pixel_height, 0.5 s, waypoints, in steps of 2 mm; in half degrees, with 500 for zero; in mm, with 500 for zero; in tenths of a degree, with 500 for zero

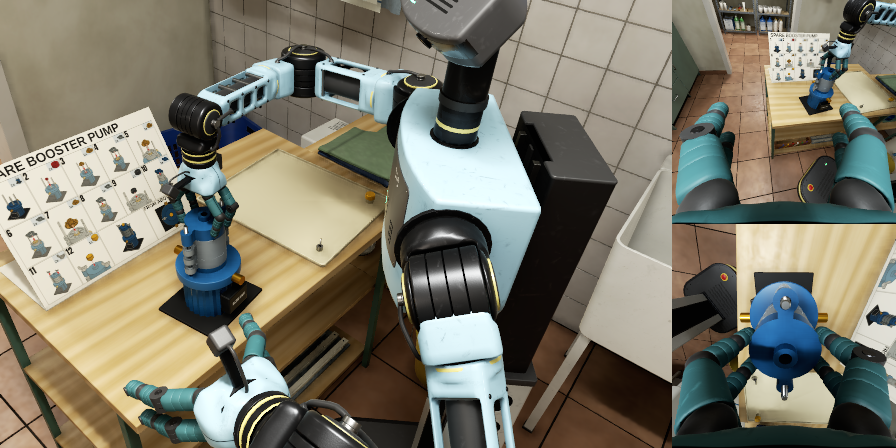R -201 664 827, 0 100 1, -88 -1 48, 59, tips 19 -36 130, 19 39 131, -19 39 131, -19 -37 131. L -105 488 356, -56 43 71, 76 -8 65, 112, tips 19 66 131, 19 -66 131, -19 -66 131, -19 66 131. Base. Camera 1670, 5 62 78, 100 -8 0

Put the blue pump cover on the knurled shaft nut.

R205218503500500500511t500494500i500506500m500506500r500494500 L201367591500500500500 B500500500
